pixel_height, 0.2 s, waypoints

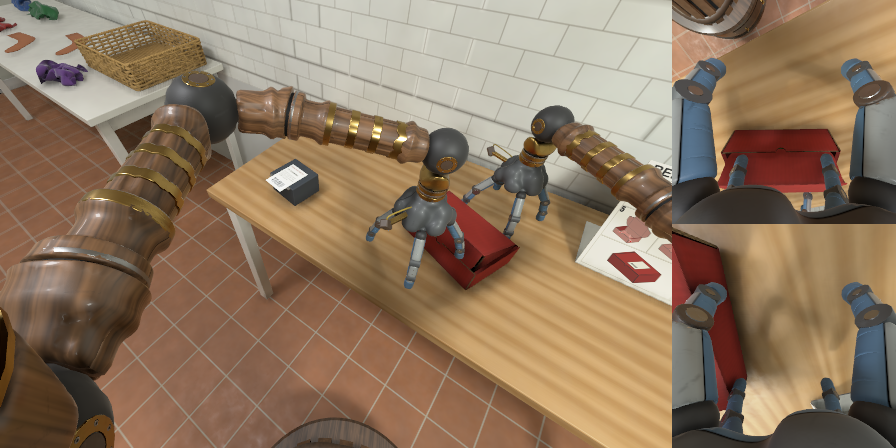R 494 667 630, -1 100 -1, 97 1 -24, 195, tips 0 -109 179, 110 0 179, 0 110 179, -111 -1 178. L 193 614 460, 0 100 1, -97 -1 25, 195, tips 0 109 179, 110 0 179, -2 -111 179, -110 0 179. Base. Camera 727, 0 76 65, 100 0 0

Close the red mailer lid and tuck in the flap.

R500209060500500500500t500499500i500500500m500500500r499499500 L419235147499500500500t500500500i500500500m502501500r499500500 B500500500
